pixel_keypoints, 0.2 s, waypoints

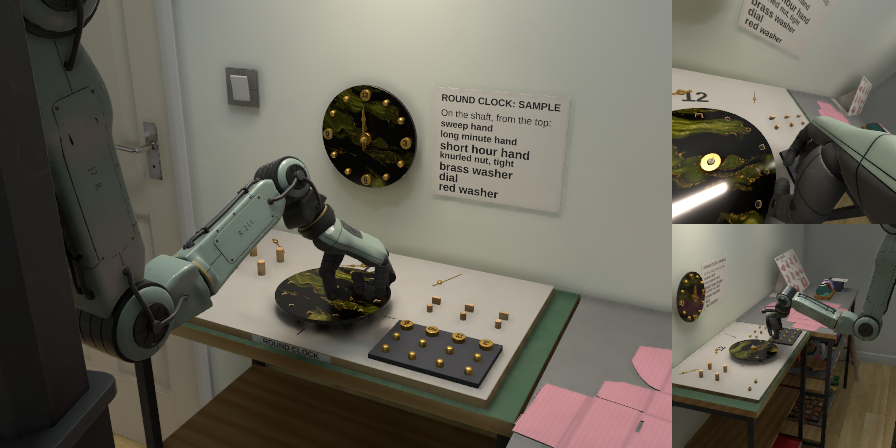R 39 132 1247, 1 92 38, 99 -6 11, 10, tips 22 35 128, 23 77 131, 8 53 89, -14 49 79. Base. Camera 1517, -2 -93 -38

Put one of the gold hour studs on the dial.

R545548441538649442552645444t500503499i500496498m500499498r500499498 B500500500
